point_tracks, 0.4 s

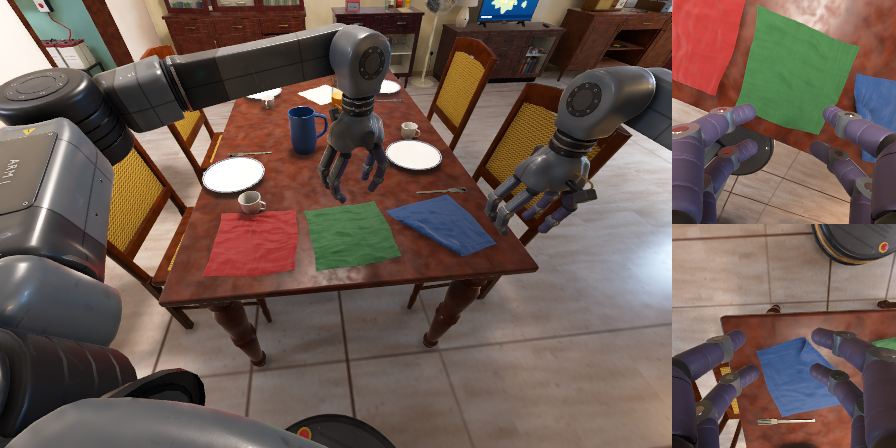R 401 -6 594, 0 70 72, -100 6 -6, 70, tips 22 -50 176, 22 39 176, -22 39 176, -22 -39 176. L 39 -90 632, -1 69 72, 87 -36 35, 71, tips 22 51 176, 22 -40 176, -22 -40 176, -22 40 176. Camera 1375, 0 -69 -72
0: (546.8, 175.7, 0.508)
1: (535.5, 219.1, 0.597)
2: (496.7, 221.6, 0.591)
3: (0.022, -0.050, 0.176)
4: (0.022, 0.039, 0.176)
5: (-0.022, 0.039, 0.176)
6: (-0.022, -0.039, 0.176)
10: (354.5, 137.8, 0.545)
11: (367.5, 178.9, 0.648)
12: (334.7, 190.9, 0.616)
13: (0.022, 0.051, 0.176)
14: (0.022, -0.040, 0.176)
15: (-0.022, -0.040, 0.176)
16: (-0.022, 0.040, 0.176)

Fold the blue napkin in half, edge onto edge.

0: (528.7, 172.6, 0.540)
1: (512.2, 213.3, 0.631)
2: (491.7, 217.3, 0.621)
3: (0.022, -0.031, 0.176)
4: (0.022, 0.020, 0.176)
5: (-0.022, 0.020, 0.176)
6: (-0.022, -0.019, 0.176)
10: (360.1, 142.5, 0.558)
11: (364.7, 182.4, 0.660)
12: (348.6, 193.8, 0.630)
13: (0.022, 0.031, 0.176)
14: (0.022, -0.027, 0.176)
15: (-0.022, -0.027, 0.176)
16: (-0.022, 0.027, 0.176)
